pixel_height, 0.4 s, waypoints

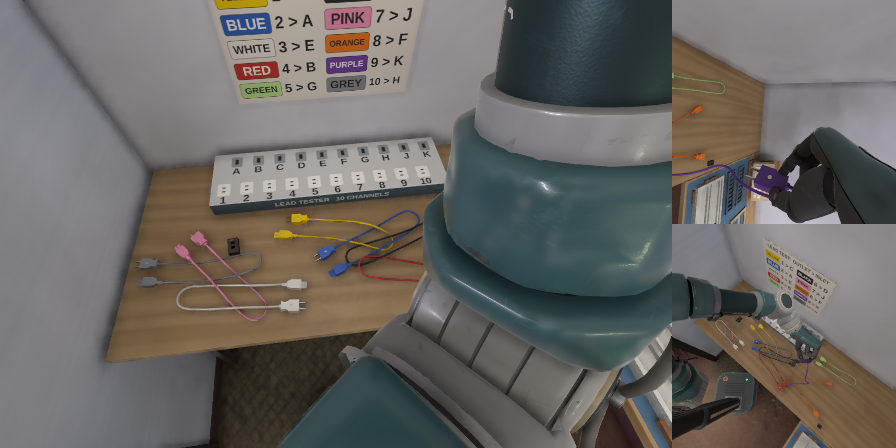R 303 221 398, 49 71 -50, 70 2 71, 4, tips 16 33 125, 16 60 125, 6 45 63, -10 43 56, -22 41 51. Base. Head -45 57. Camera 693, 0 84 54, 100 0 0

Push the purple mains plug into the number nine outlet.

R511114362502474499496t503528488i505472487m500500500r500500500l500500500 B500500500
